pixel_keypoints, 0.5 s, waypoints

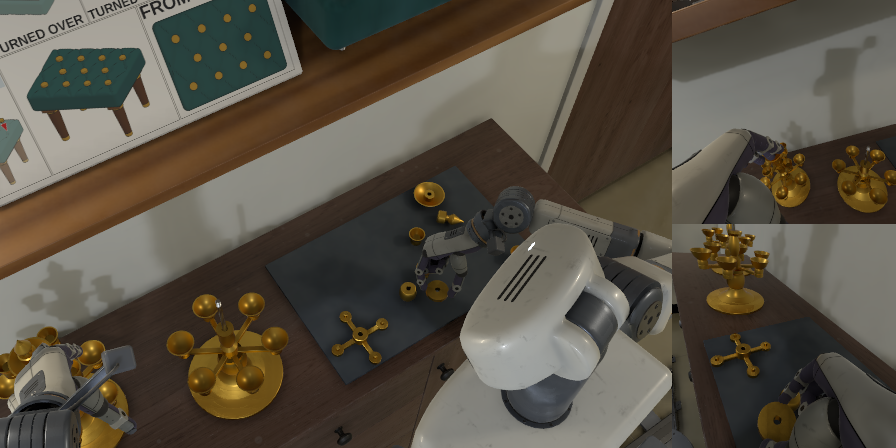R 191 122 1459, -13 85 50, -96 -24 15, 27, tips 15 13 124, 15 66 125, 6 44 65, -10 41 59, -21 40 53. L -275 191 871, 24 34 91, 68 61 -41, 96, tips 15 12 123, 21 -106 124, 4 -106 125, -13 -107 122, -28 -104 102. Base. Camera 1351, 1 -56 -83

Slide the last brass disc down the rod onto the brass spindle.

R557504448555591450539585448t501514499i502487497m500501498r499502497l500501498 L200719501 B500500500
